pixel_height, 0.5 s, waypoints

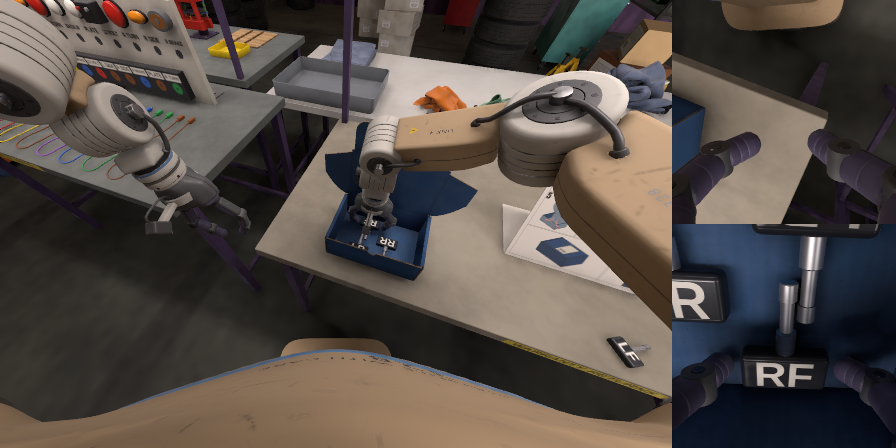R 100 530 372, 7 98 20, -94 0 34, 64, tips 0 -40 146, 0 40 147. L -208 373 244, 24 97 0, -97 24 1, 30, tips 0 23 146, 0 -23 147. Base. Head 0 55. Camera 550, 0 82 57, 100 0 0

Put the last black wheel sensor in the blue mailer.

R375206098500500500493t500504500i500494500 L231229177500500500501t500500500i500500500
